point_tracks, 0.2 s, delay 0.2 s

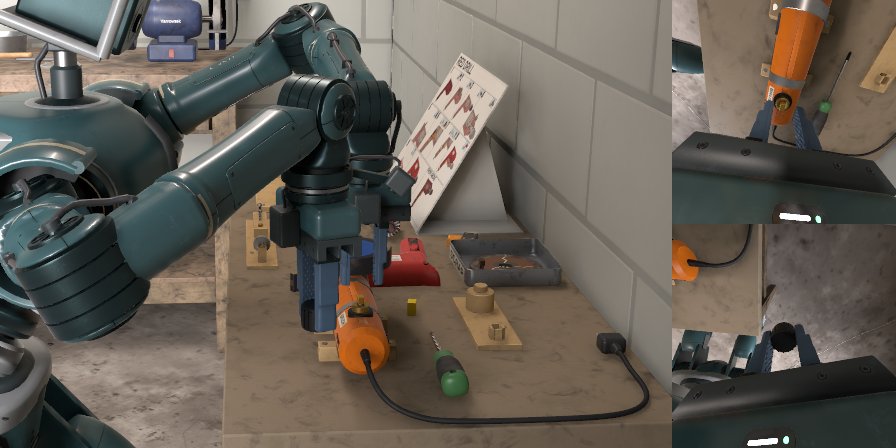R -19 89 1132, 0 96 28, 41 26 -88, 30. L 32 62 1382, -1 96 28, 100 -2 9, 29. Base. Camera 1367, 1 -96 -28
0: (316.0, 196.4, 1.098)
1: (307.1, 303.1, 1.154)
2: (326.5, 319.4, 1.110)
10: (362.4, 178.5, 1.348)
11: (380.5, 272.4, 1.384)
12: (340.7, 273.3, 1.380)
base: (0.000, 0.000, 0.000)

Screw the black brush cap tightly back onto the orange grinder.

0: (330.4, 178.8, 1.164)
1: (325.6, 284.9, 1.207)
2: (335.2, 290.3, 1.190)
10: (357.7, 134.5, 1.389)
11: (396.2, 226.5, 1.428)
12: (315.7, 227.8, 1.419)
